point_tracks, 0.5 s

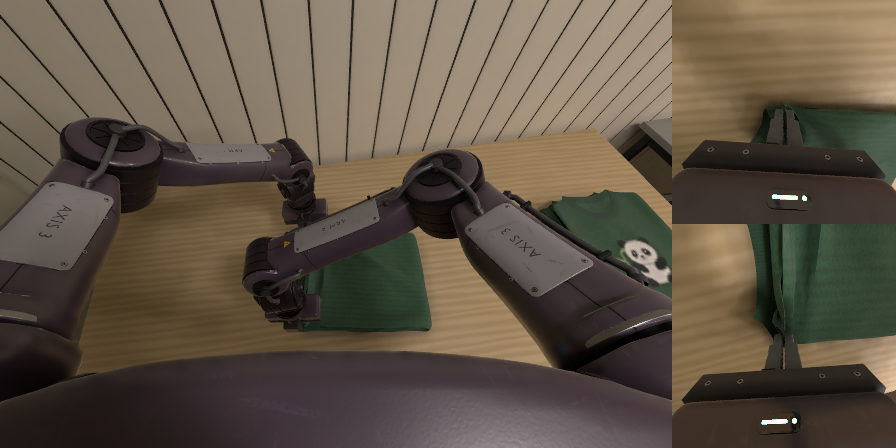R -79 229 679, 10 52 85, 99 -5 -9, 3. L -68 19 805, 10 52 85, 99 -5 -9, 3. Base. Head 0 58. Camera 736, 0 -53 -85
0: (290.6, 304.3, 0.577)
1: (297.5, 318.5, 0.680)
2: (307.0, 318.2, 0.678)
10: (302.7, 205.2, 0.704)
11: (315.1, 229.3, 0.804)
12: (307.2, 229.7, 0.806)
base: (0.000, 0.000, 0.000)
head: (-0.003, 1.012)

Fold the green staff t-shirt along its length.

0: (296.7, 304.2, 0.578)
1: (303.2, 318.4, 0.680)
2: (312.4, 318.1, 0.678)
10: (308.3, 205.1, 0.703)
11: (319.5, 229.3, 0.804)
12: (312.5, 229.6, 0.806)
base: (0.000, 0.011, 0.000)
head: (-0.005, 1.011)
